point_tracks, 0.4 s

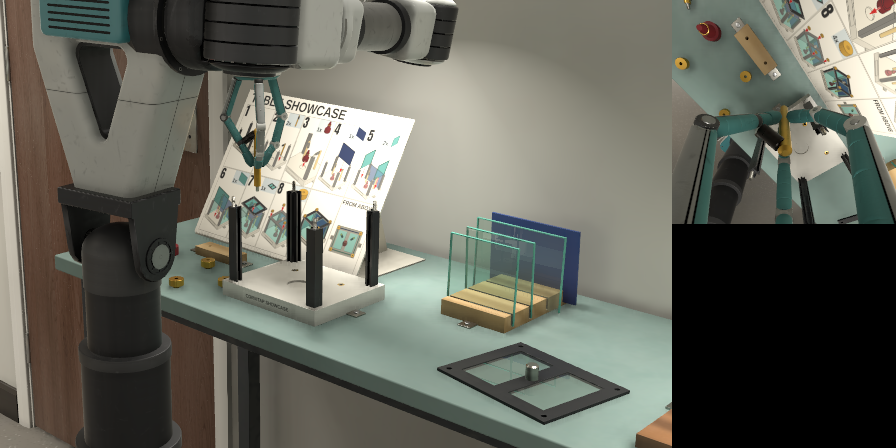R -134 -107 1912, -1 96 29, 95 10 -30, 6, tips 0 -9 198, 9 5 198, -8 5 198. Base. Camera 637, 1 -96 -28
0: (255.2, 90.5, 1.877)
1: (249.1, 159.6, 1.916)
2: (263.4, 160.8, 1.908)
3: (0.000, -0.009, 0.198)
4: (0.009, 0.005, 0.198)
5: (-0.008, 0.005, 0.198)
base: (0.000, 0.000, 0.000)

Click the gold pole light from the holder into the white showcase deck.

0: (305.8, 99.8, 1.797)
1: (298.6, 172.2, 1.832)
2: (313.4, 173.0, 1.827)
3: (0.000, 0.004, 0.193)
4: (-0.010, -0.005, 0.190)
5: (0.010, -0.006, 0.190)
